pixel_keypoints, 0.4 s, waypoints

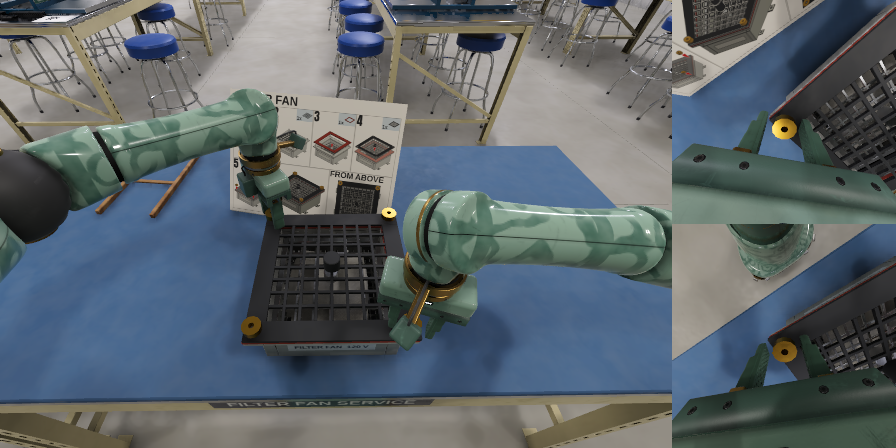R 114 150 443, 0 69 72, -95 -22 21, 44. L -130 -19 606, 0 69 72, 57 60 -57, 44. Base. Head 0 46. Camera 550, 0 -69 -72

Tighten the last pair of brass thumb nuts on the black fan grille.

R592581500589629545559666455 L426411499452484530421485468 B500500500
